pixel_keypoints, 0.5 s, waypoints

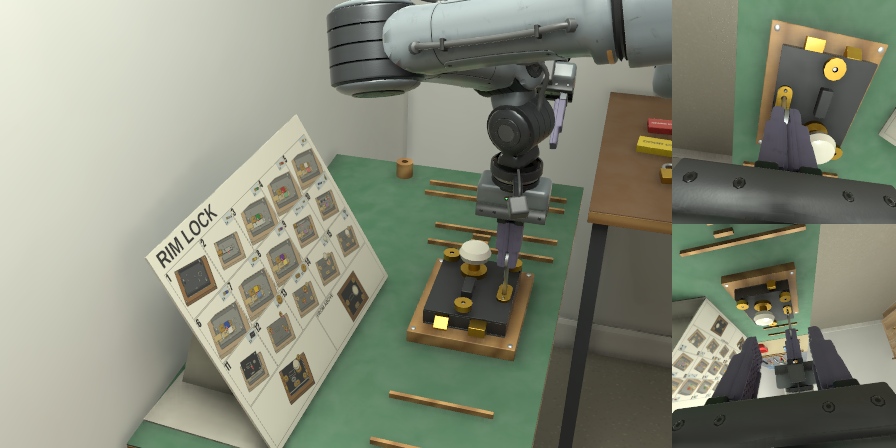R 313 -137 1420, -21 96 -21, 95 15 -27, 50. L 246 45 1286, 2 85 53, -95 -15 28, 4. Base. Camera 826, -2 -86 -52

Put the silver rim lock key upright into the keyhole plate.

R708265500 L676446504662554504676557505 B500500500
